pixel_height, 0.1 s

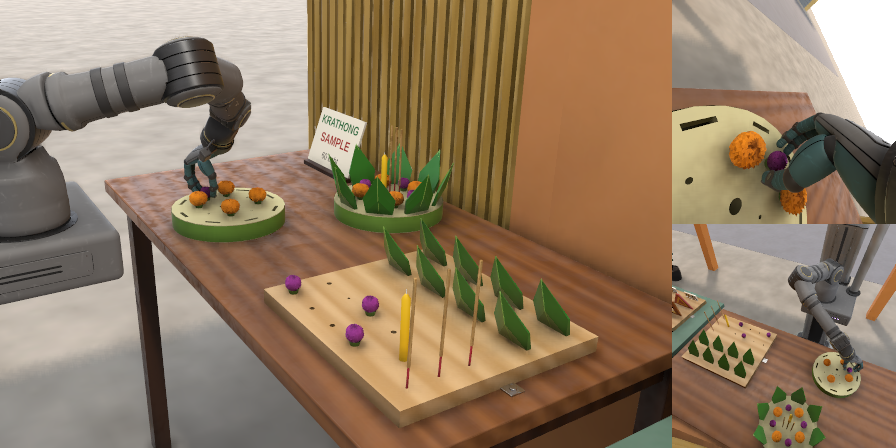R -271 473 1406, 10 99 14, -81 0 59, 35, tips 13 15 105, 18 63 106, 3 63 105. Base. Camera 507, 0 36 93, 100 0 0

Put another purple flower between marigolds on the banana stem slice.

R203182049t500500500i500500500m500500500 B500500500
